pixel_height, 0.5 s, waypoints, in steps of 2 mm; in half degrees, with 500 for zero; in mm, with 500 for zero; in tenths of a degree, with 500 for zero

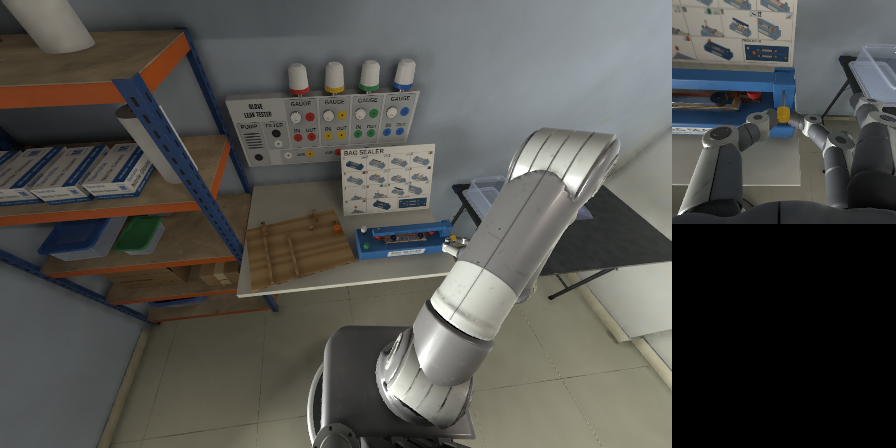R 452 727 486, -8 51 85, 100 0 9, 10, tips 0 -19 174, 30 94 176, 0 14 176, -30 94 176. Base. Camera 1683, 0 79 61, 100 0 0

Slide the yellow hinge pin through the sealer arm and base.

R453238479499500500490t500514495i500500500m500475488r500501500 B500500500
